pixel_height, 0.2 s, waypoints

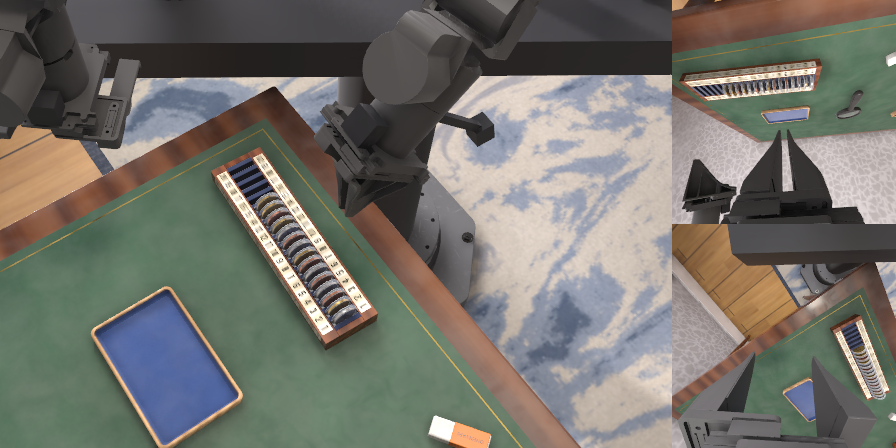R -239 703 547, -1 100 2, 100 1 -9, 75. L 37 716 431, -58 73 -36, 53 0 -85, 8. Camera 858, 3 87 50, 100 -3 0

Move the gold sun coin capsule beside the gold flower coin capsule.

R090100154 L354204135501500499501
